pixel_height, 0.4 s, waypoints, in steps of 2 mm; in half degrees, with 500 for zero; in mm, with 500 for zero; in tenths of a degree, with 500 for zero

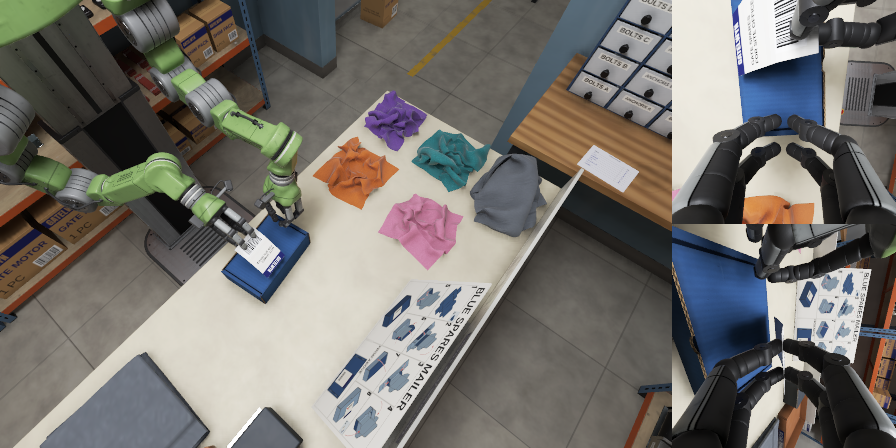R -245 848 389, 72 50 -48, 42 -87 -27, 0, tips 19 -7 145, 18 5 146, -18 6 146, -18 -6 146. L -162 877 472, -12 98 -17, -79 0 61, 6, tips 19 11 146, 18 -11 147, -18 -11 147, -18 11 147. Base. Camera 1806, -2 89 45, 100 2 0

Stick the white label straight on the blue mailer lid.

R246240476500499500500t500504498i500492497m500490495r500510496 L281219465497499502499t500500500i500500500m500500500r500500500 B500500500
